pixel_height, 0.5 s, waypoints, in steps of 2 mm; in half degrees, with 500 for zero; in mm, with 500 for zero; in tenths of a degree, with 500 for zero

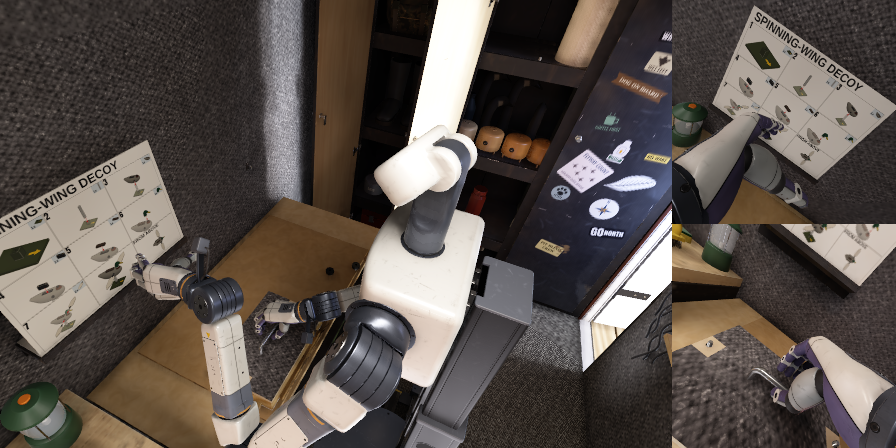R -135 969 633, -34 94 -1, -92 -33 22, 25, tips 15 27 125, 21 67 125, 4 67 126, -12 68 122, -27 69 109. L -330 620 588, -25 36 90, 96 3 26, 96, tips 15 12 123, 21 -106 124, 4 -106 125, -13 -107 122, -28 -104 102. Base. Camera 1841, 4 65 76, 100 -7 0

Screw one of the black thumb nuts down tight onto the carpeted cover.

R266325453500500500499t500501499i500500500m500500500r500500500l500500500 L167256611
